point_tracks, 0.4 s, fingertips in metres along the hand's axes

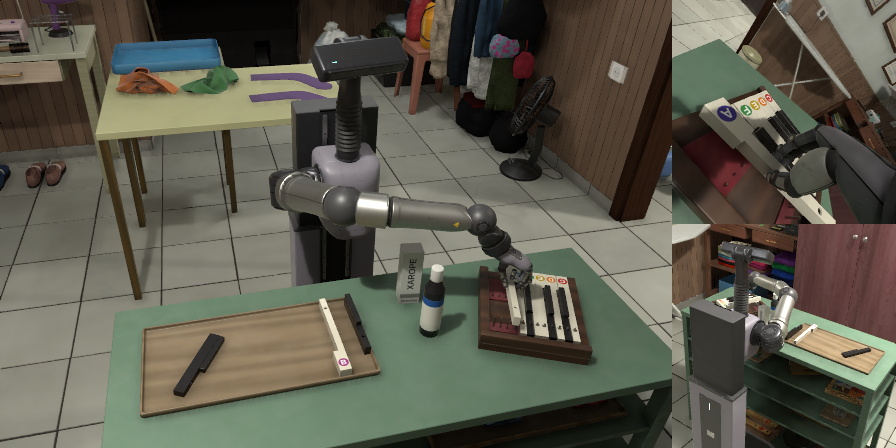R 407 139 1358, 0 83 56, 99 9 -13, 9, tips 12 28 104, 20 49 105, 5 50 106, -8 36 46. Base. Camera 945, 2 -83 -55
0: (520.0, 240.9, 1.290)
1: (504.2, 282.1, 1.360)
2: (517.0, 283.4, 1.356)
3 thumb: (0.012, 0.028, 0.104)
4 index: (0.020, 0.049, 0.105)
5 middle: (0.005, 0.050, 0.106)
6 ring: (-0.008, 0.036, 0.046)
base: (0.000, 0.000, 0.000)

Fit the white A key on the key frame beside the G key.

0: (516.4, 241.6, 1.291)
1: (504.0, 282.8, 1.361)
2: (512.9, 283.7, 1.357)
3 thumb: (0.013, 0.043, 0.099)
4 index: (0.018, 0.042, 0.103)
5 middle: (0.005, 0.042, 0.102)
6 ring: (-0.008, 0.036, 0.047)
